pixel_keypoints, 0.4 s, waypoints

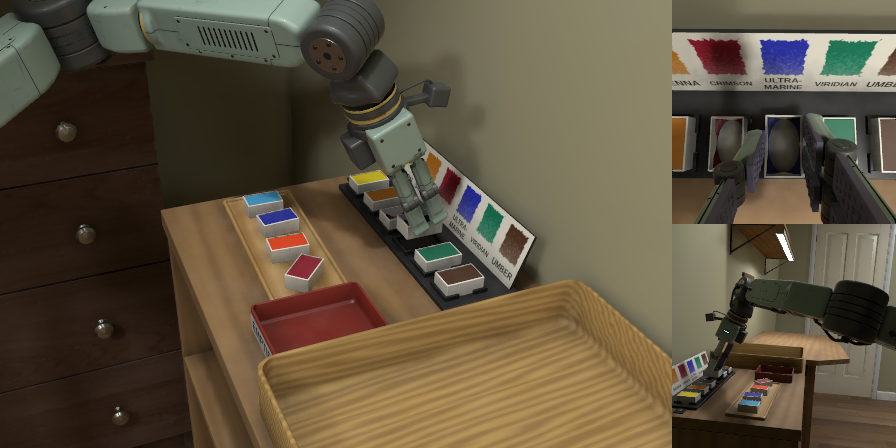R 99 -20 950, 38 70 61, 38 49 -79, 29. Camera 1362, 1 -85 -52

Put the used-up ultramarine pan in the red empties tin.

R528347440557459440571480450
